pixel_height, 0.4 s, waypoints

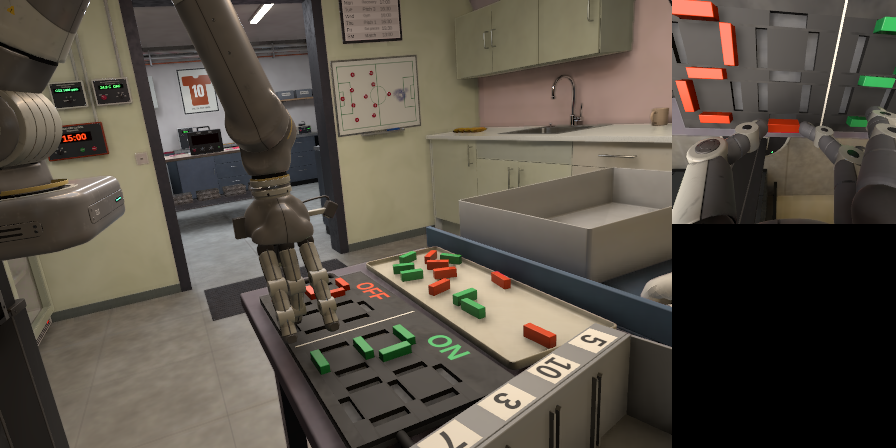R -107 282 640, 1 100 -4, 37 -4 -93, 40, tips 0 -33 175, 30 110 168, 0 30 178, -30 110 168. Camera 337, -3 24 97, 99 11 0

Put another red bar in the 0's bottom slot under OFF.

R289305051501500500485t500503500i500500500m500495499r500500500
